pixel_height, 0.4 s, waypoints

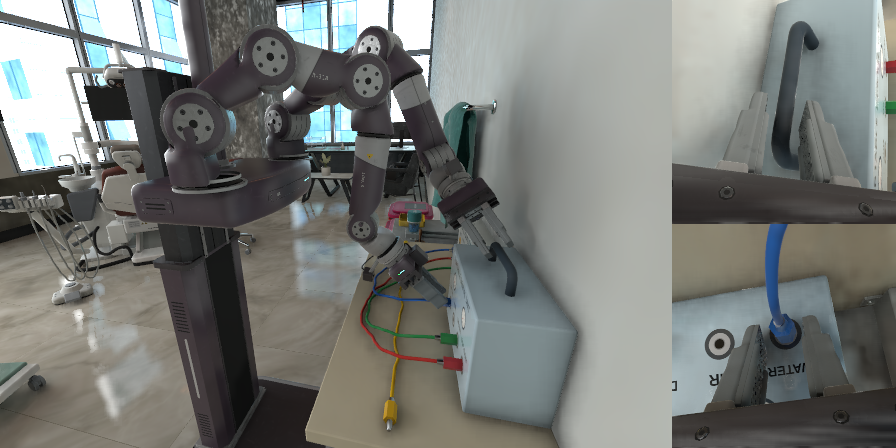R 210 364 565, 71 68 -18, 24 0 97, 31. L 275 216 490, 25 55 -79, -77 61 18, 28. Base. Camera 428, -1 33 95, 100 3 0

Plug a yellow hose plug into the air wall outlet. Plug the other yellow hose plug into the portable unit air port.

R427286089499500500497 L483228232500500499500 B500500500
